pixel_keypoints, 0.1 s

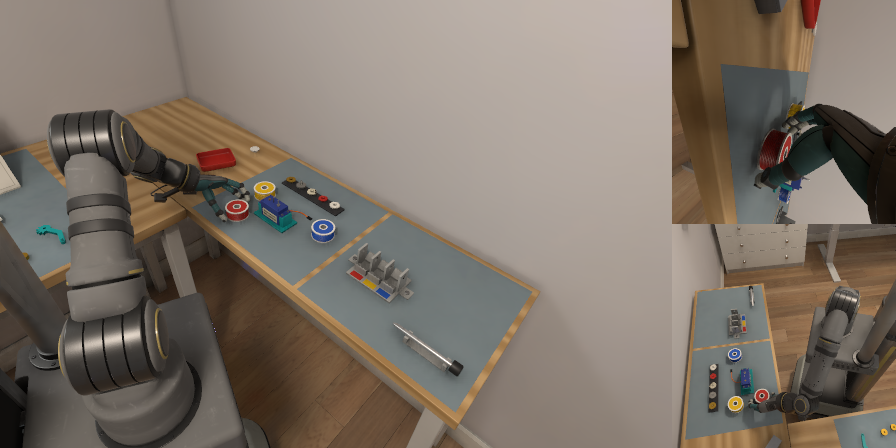R -250 -40 957, 59 76 25, 44 -57 70, 73, tips 13 -3 105, 18 83 106, 4 81 105. Base. Camera 629, 6 -75 -66

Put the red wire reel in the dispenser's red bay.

R366418500386493497411460502t500498500i500501500m500501500
